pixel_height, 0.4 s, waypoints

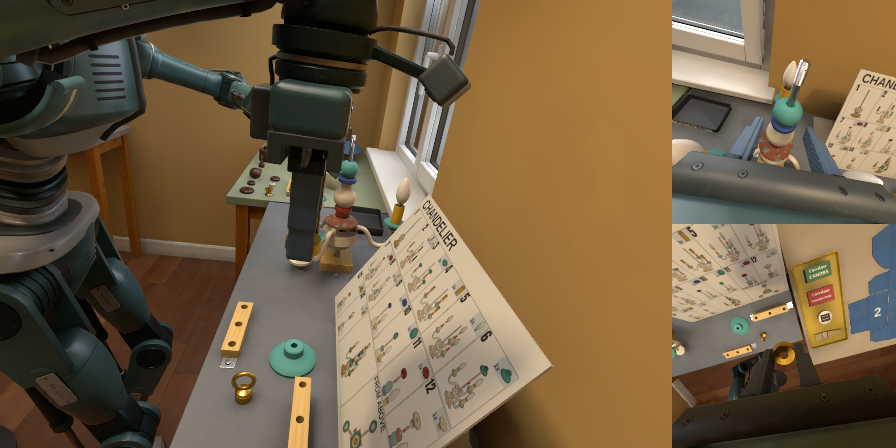R -10 139 270, -1 100 0, -6 0 -100, 29. L 25 231 793, 83 56 2, 2 1 -100, 56. Base. Camera 483, 5 42 91, 99 -12 0

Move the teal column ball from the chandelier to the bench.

R303233345500500500471 L348168254500500500500 B500500500
